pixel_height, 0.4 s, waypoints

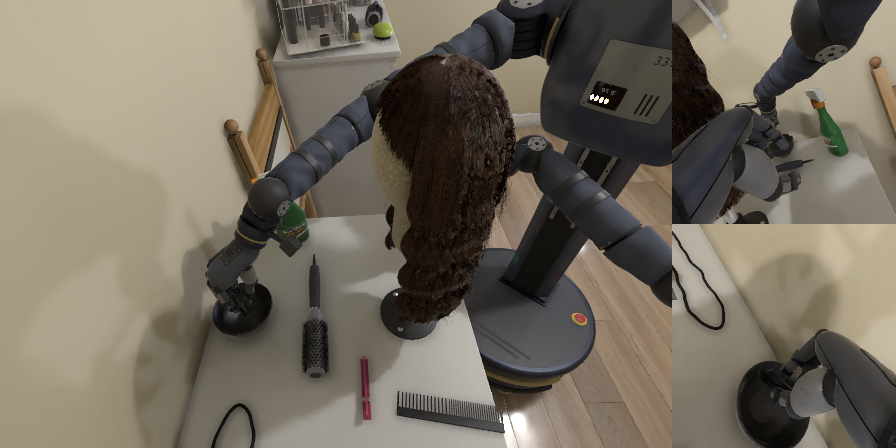R -229 563 338, -5 99 -11, -80 -11 -59, 1, tips 15 34 124, 16 57 126, 7 45 65, -10 42 57, -22 41 52. L 138 480 556, -69 72 9, 71 65 26, 18, tips 15 -24 125, 15 -71 125, 6 -43 74, -10 -41 65, -21 -39 59. Camera 659, -6 72 69, 100 8 0

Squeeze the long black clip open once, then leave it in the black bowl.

R245312063500500500499t501508498i501492497m500500500r500501499l500500500 L417186178500500500501t500500500i500500501m500500500r500500500l500500500
